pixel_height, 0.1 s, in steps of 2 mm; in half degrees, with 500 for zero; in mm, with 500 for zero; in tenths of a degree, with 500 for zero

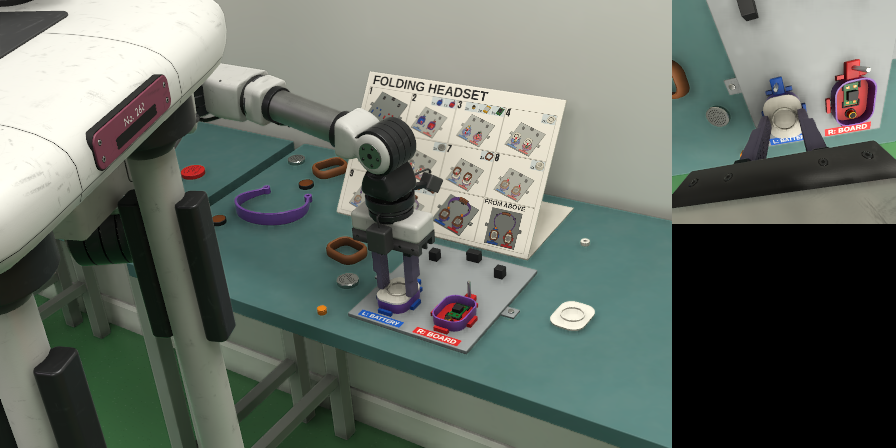R 10 771 1164, 0 100 0, 82 0 -57, 38. Base. Camera 1546, -5 49 87, 99 10 0

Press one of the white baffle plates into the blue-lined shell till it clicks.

R397283387500500500510 B500500500
